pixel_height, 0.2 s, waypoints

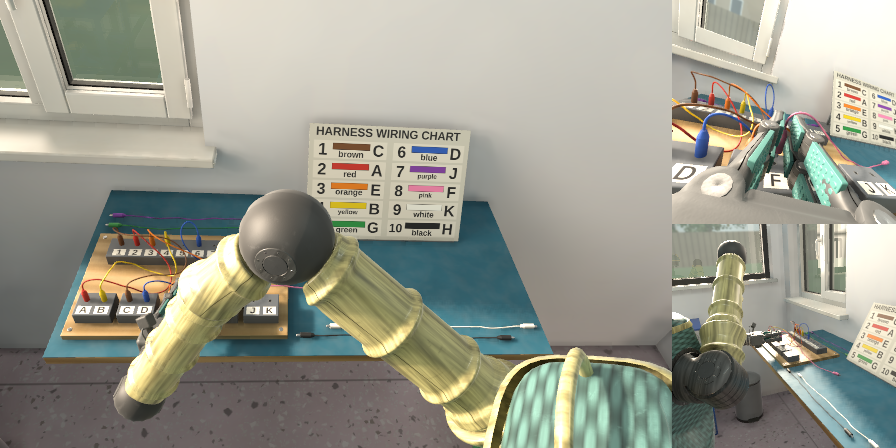R -240 838 637, 11 -1 99, 99 0 -11, 11. Base. Camera 931, 7 69 72, 100 -10 0

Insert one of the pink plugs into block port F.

R184292088500500500489 B500500500
